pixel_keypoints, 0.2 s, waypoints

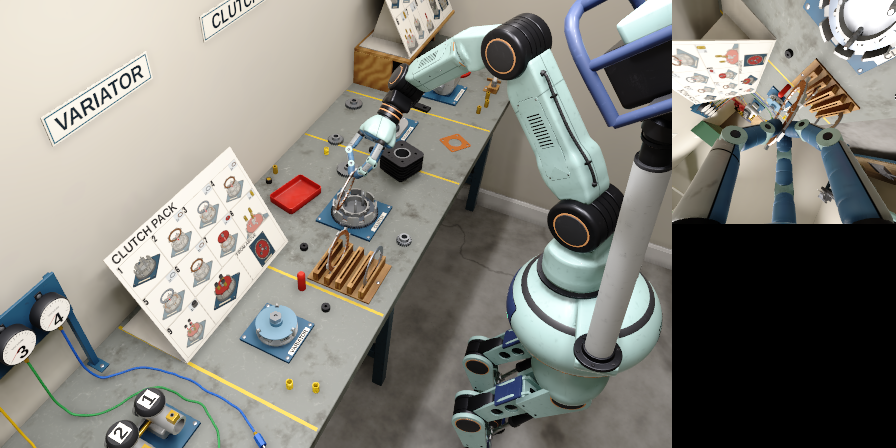R 51 -127 1409, -50 87 4, 86 50 -9, 0, tips 0 -11 146, 5 4 145, -6 4 146. Base. Camera 1111, 0 -71 -71

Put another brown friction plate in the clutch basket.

R559361525526411524529416527t500511495i488492492m512492492
